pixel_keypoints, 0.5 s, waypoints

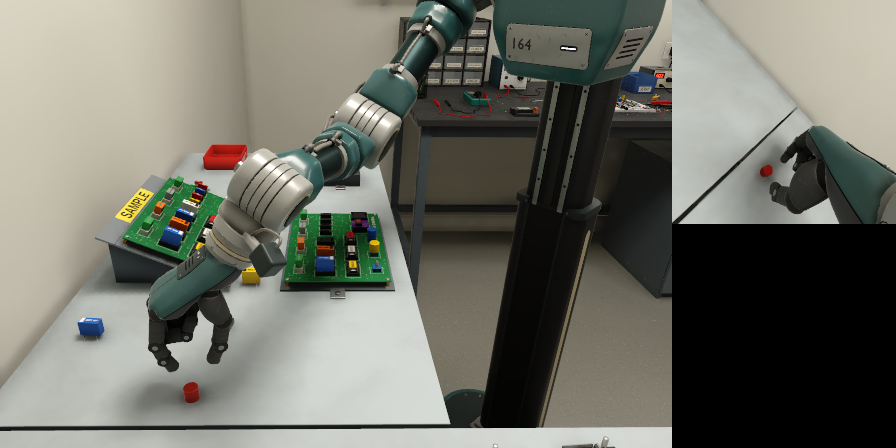R -169 157 594, -1 90 44, -96 11 -24, 18, tips 15 24 124, 15 71 126, 6 44 74, -10 40 66, -21 39 60. Base. Camera 456, 1 -90 -44

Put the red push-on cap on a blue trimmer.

R339590498366716496337724497t500500500i500500500m500500500r500500500l500500500 B500500500
